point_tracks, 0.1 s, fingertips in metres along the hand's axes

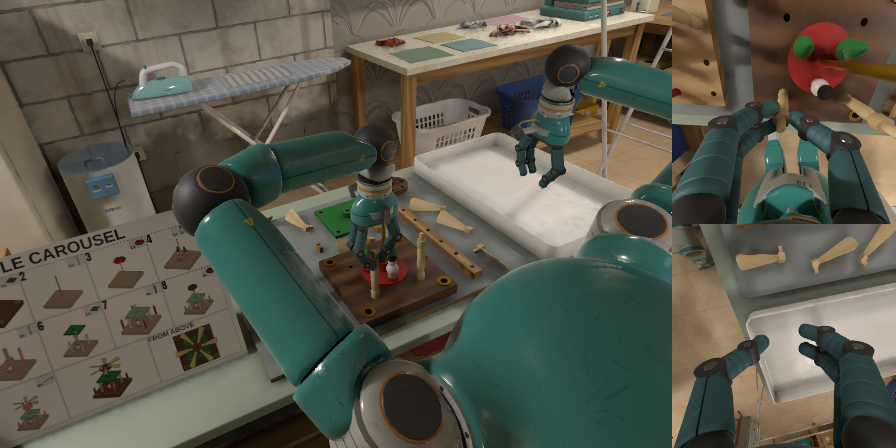R 422 -105 947, 7 74 67, -33 -62 72, 32, tips 0 -25 145, 12 24 146, -12 24 147. L 76 65 865, 6 83 55, 90 -28 33, 8, tips 0 13 145, 12 -13 147, -12 -12 146. Base. Camera 671, -8 -83 -55
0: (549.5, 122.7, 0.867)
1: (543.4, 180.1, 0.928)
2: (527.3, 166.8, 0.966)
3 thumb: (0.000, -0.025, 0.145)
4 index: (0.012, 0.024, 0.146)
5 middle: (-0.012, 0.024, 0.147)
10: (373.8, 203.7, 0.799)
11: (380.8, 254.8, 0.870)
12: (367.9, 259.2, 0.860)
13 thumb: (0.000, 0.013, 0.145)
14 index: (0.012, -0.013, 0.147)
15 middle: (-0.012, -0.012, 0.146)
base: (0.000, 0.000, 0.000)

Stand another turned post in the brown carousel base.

0: (549.4, 122.8, 0.867)
1: (543.4, 180.3, 0.929)
2: (527.2, 166.9, 0.966)
5 middle: (-0.012, 0.025, 0.147)
10: (373.8, 204.2, 0.799)
11: (381.6, 254.9, 0.871)
12: (367.1, 259.9, 0.860)
13 thumb: (0.000, 0.016, 0.145)
14 index: (0.012, -0.015, 0.147)
15 middle: (-0.012, -0.015, 0.146)
